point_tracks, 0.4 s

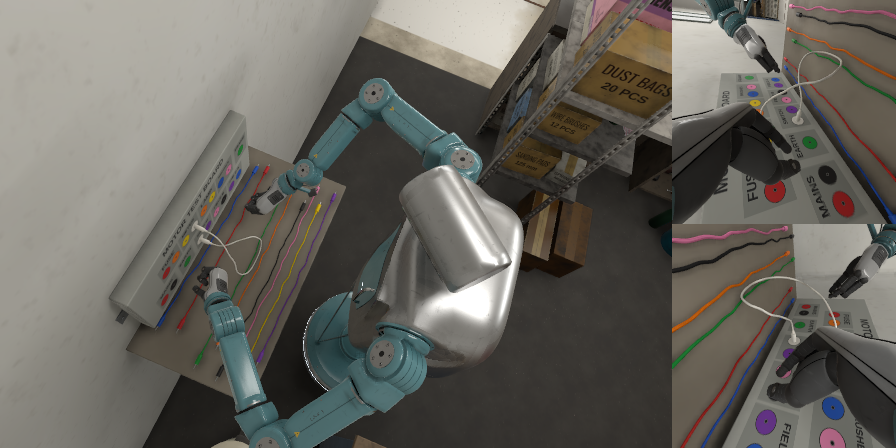R -260 -68 1363, -71 -6 71, -49 76 -43, 6, tips 15 32 125, 16 62 125, 7 44 74. L -364 157 1179, -77 8 63, -24 88 -41, 5, tips 15 -32 124, 16 -61 125, 7 -44 74. Base. Camera 1346, 14 -40 -91
0: (274.3, 202.0, 1.278)
1: (252.9, 197.8, 1.368)
2: (248.1, 204.0, 1.357)
3: (0.015, 0.032, 0.125)
4: (0.016, 0.062, 0.125)
5: (0.007, 0.044, 0.074)
10: (226.0, 282.3, 1.104)
11: (196.3, 286.5, 1.174)
12: (199.7, 277.7, 1.184)
13: (0.015, -0.032, 0.124)
14: (0.016, -0.061, 0.125)
15: (0.007, -0.044, 0.074)
base: (0.000, 0.000, 0.000)

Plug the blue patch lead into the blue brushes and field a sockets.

0: (282.8, 178.3, 1.334)
1: (264.7, 176.0, 1.431)
2: (259.6, 181.6, 1.420)
3: (0.016, 0.032, 0.125)
10: (212.8, 304.6, 1.136)
11: (186.5, 310.7, 1.209)
12: (189.4, 301.7, 1.219)
15: (0.007, -0.043, 0.074)
